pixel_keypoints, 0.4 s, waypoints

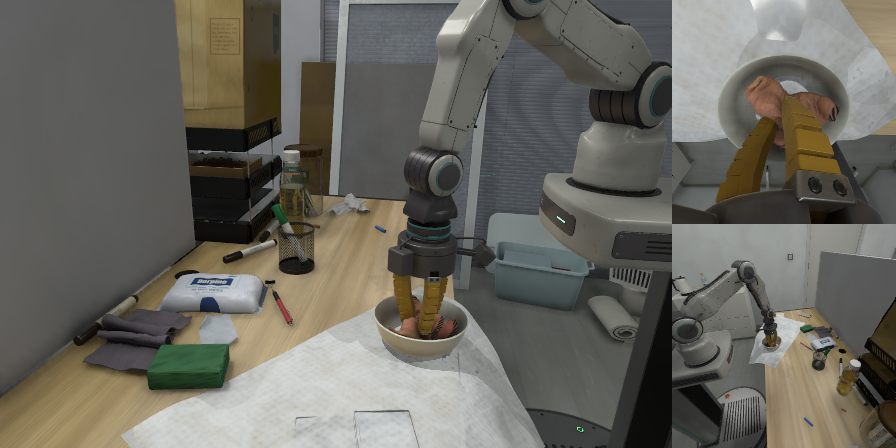R 134 157 743, -2 95 33, -12 -33 94, 14. Camera 425, 2 -95 -32

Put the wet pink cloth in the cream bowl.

R589541500589664477577629522
